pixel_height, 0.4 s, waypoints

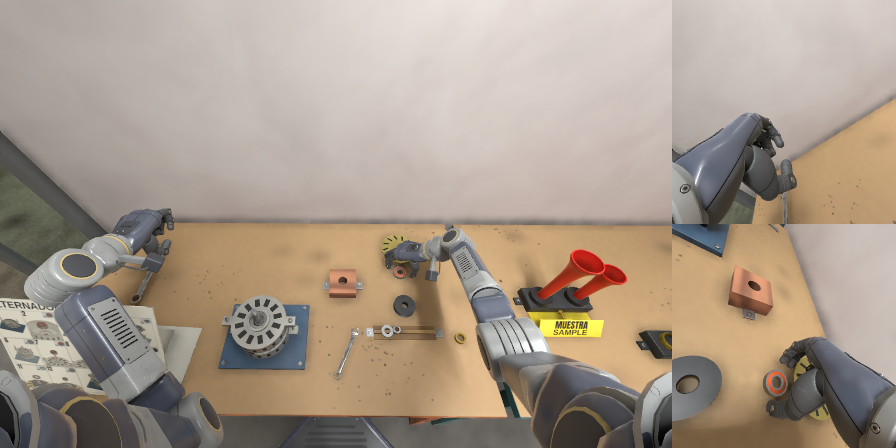R 215 782 457, 0 100 0, -86 0 51, 60, tips 15 9 125, 23 84 125, 6 85 125, -10 40 66, -21 39 60. L -388 501 382, -1 92 40, 0 40 -92, 10, tips 17 -29 106, 18 -65 108, 6 -43 74, -10 -40 66, -21 -39 59. Base. Head 0 50. Camera 810, 0 77 64, 100 0 0

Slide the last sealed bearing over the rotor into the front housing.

R399270016501501500501t500499500i500500500m500500500r500500500l500500500 L170235309500500500501i500500500m500500501r500500500l500500501 B500500500
